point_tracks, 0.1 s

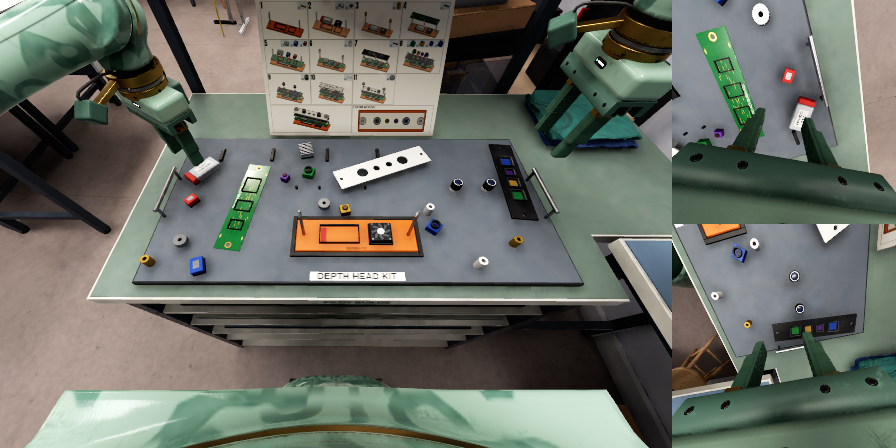R 335 -135 396, -1 52 85, 0 -85 52, 49. L -279 -134 477, -1 54 84, -83 -47 30, 49. Base. Head 0 58. Camera 453, 0 -53 -85
0: (631.0, 49.3, 0.294)
1: (564.1, 150.9, 0.378)
2: (544.0, 120.6, 0.414)
10: (144.1, 86.7, 0.376)
11: (172.0, 143.5, 0.488)
12: (196.6, 158.1, 0.467)
base: (0.000, 0.000, 0.000)
head: (0.000, 1.013)

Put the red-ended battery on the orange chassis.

0: (631.1, 49.4, 0.294)
1: (564.2, 151.0, 0.378)
2: (544.1, 120.6, 0.414)
10: (157.2, 99.9, 0.424)
11: (180.5, 148.1, 0.536)
12: (202.3, 162.4, 0.515)
head: (-0.002, 1.010)
